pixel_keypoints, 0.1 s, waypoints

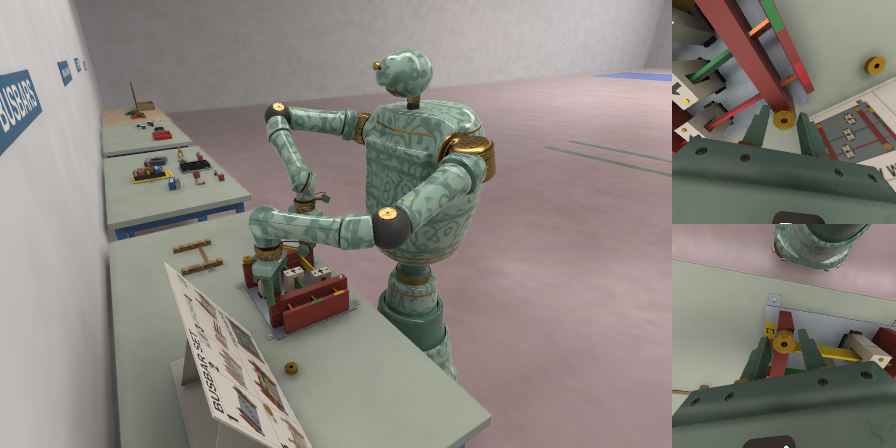R -96 60 1222, 2 90 43, 80 24 -55, 39. L -161 186 964, 2 90 43, -23 43 -88, 39. Base. Camera 1532, -2 -90 -43

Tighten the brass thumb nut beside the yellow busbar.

R468476499464522499477529500 L433545500433615500441595500 B500500500
